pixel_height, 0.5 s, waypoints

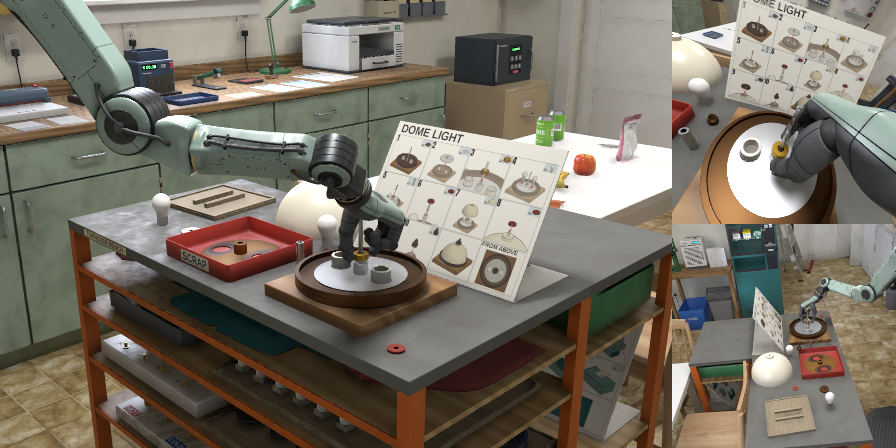R 44 515 1391, -19 94 28, 83 0 55, 22, tips 19 28 148, 20 85 150, 8 52 89, -14 49 80. Base. Camera 606, 0 31 95, 100 1 0

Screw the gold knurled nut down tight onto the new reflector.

R361250092500465500478t500509500i501492500m500500499r500500498 B500500500
